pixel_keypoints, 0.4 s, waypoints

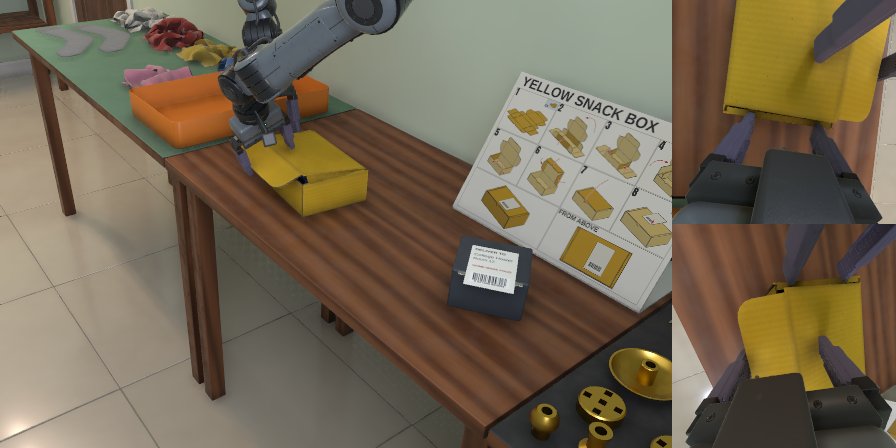R -141 -144 1354, 14 55 82, 80 -55 23, 94. L -131 -209 1465, 15 96 22, -86 24 -45, 80. Base. Camera 666, 4 -85 -52

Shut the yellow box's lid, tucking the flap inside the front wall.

R423332501422410508463359500 L432286503419372503462359505
